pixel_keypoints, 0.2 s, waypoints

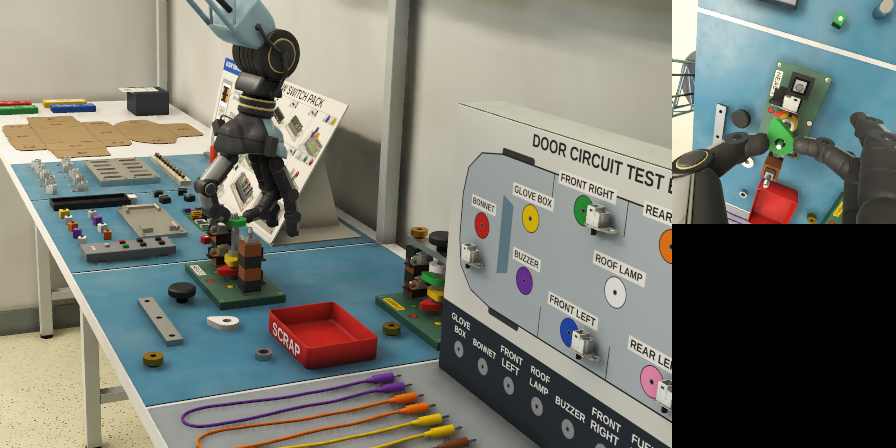R -163 -7 1589, -19 96 20, 76 2 65, 28, tips 0 -30 158, 30 95 176, 0 21 160, -30 94 176. Base. Camera 564, 4 -96 -28

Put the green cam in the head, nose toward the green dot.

R411394503393501505409501499t500516492i500500500m500479489r500500500 B500500499
